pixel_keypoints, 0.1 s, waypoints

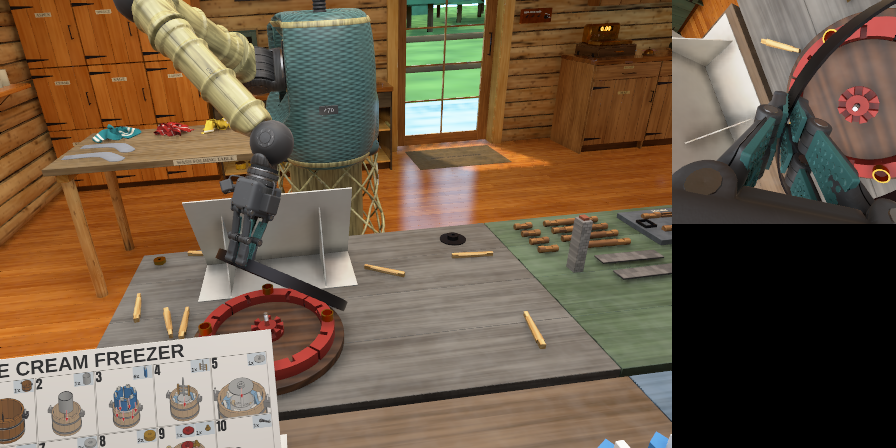R -188 61 939, -27 96 -1, 54 16 83, 6. Base. Camera 696, -5 -90 -43

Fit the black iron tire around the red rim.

R411474486395563497402563491 B500500500
